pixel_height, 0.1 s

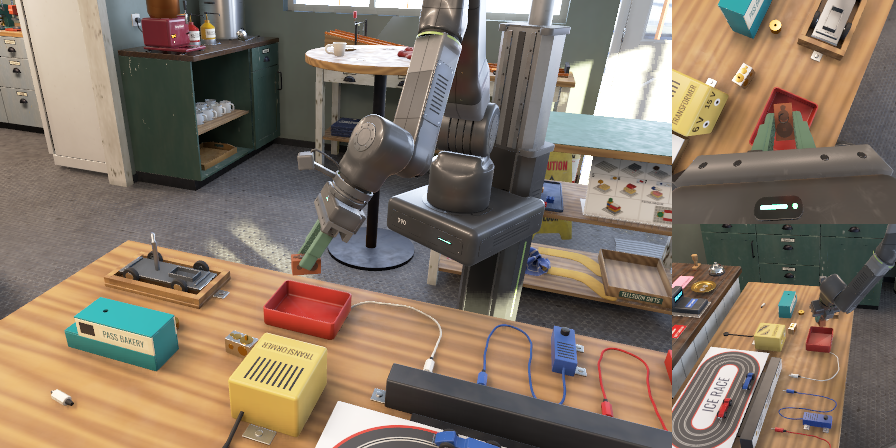R -39 427 767, -50 86 -7, -15 -1 99, 23. Base. Camera 547, 1 43 90, 100 -2 0

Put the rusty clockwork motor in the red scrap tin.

R309266101499497500494 B500500500
